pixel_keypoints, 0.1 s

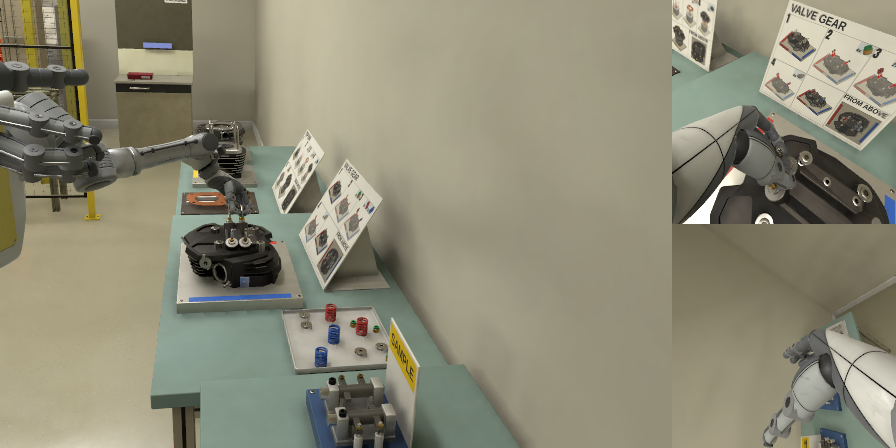R -242 -113 610, 91 -5 42, 34 68 -65, 104, tips 9 -10 133, 25 112 135, 7 113 135, -11 113 131. L -270 -23 1857, 33 91 -25, -47 -7 -88, 0, tips 18 -41 119, 20 -61 120, 7 -47 72, -11 -45 63. Base. Camera 790, 5 -94 -35

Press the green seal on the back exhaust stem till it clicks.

R118316500240269500251380500 L394426501404481501408482501t500501501i500497501r500500500
